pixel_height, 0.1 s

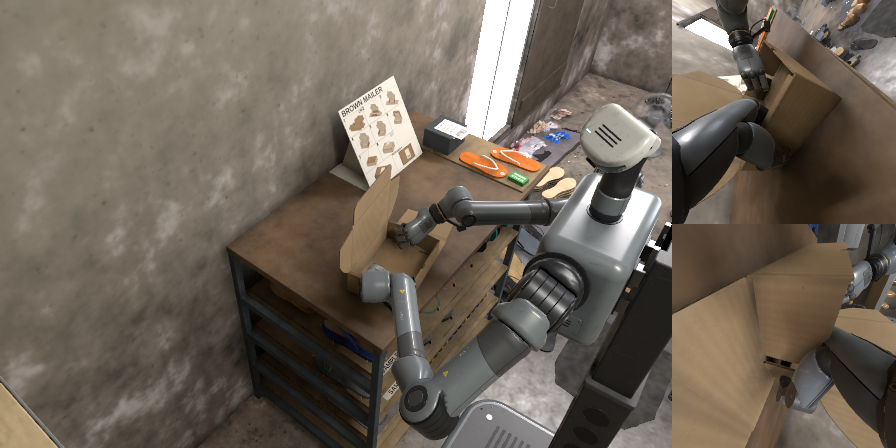R 181 1227 1265, -64 62 45, -54 6 -84, 0, tips 14 31 108, 24 45 104, 6 45 64, -14 43 56. L 86 1220 1036, -34 91 25, -50 5 -87, 4, tips 15 -42 122, 25 -62 123, 6 -62 123, -14 -62 121. Base. Camera 1249, 0 68 73, 100 0 0

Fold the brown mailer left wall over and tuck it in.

R394238020500500501500t501506498i500497499m500500500r500500500 L368293023499500498496t506476488i499510496m500506498r500504499 B500500500
